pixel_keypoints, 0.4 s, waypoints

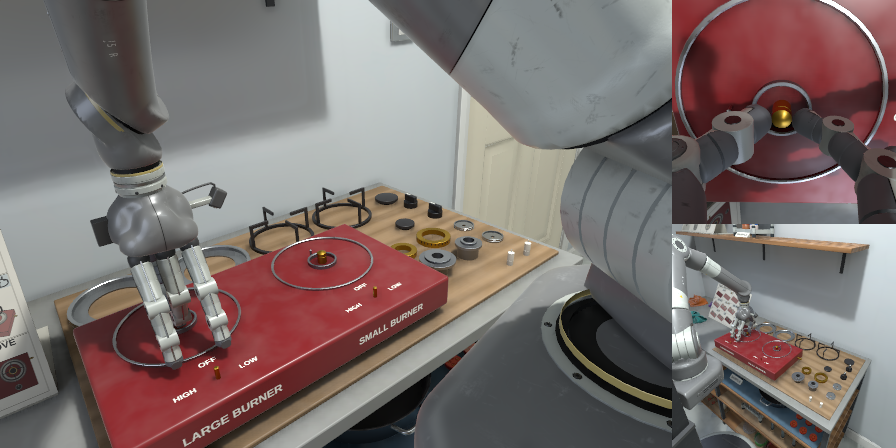R -225 114 620, 6 90 44, 57 33 -75, 15, tips 0 -22 176, 30 99 175, 0 17 178, -30 94 176. Base. Camera 1289, -6 -90 -43

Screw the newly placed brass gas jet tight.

R320506502327620488353623516t500497500i500515491m500505500r500520489 B500500500
